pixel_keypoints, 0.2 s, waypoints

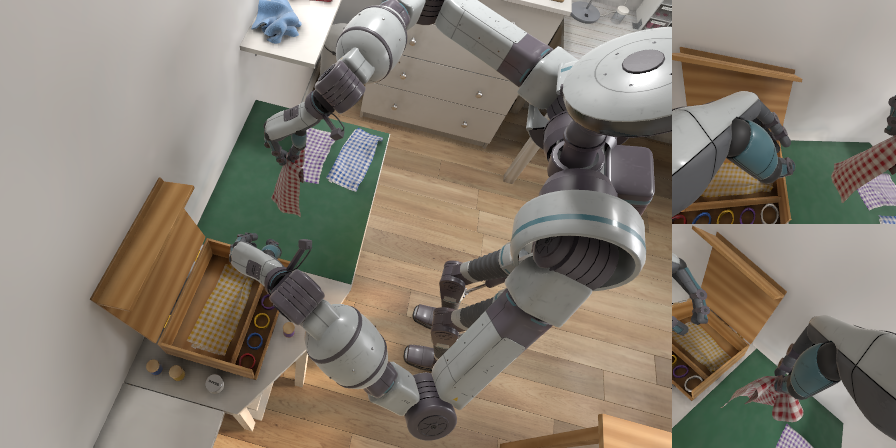R -126 -167 1159, -9 50 86, -100 -6 -7, 0, tips 21 46 154, 30 65 156, 5 63 155. L -180 45 1112, 3 -27 96, 99 16 1, 20, tips 21 -38 154, 30 -78 154, 5 -79 155. Base. Camera 1328, 9 -48 -87

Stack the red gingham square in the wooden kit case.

R453337513457387511449385512t501512496i500492497m500497498 L421536514438506509424503509t500500500i500501500m500500500 B500500500
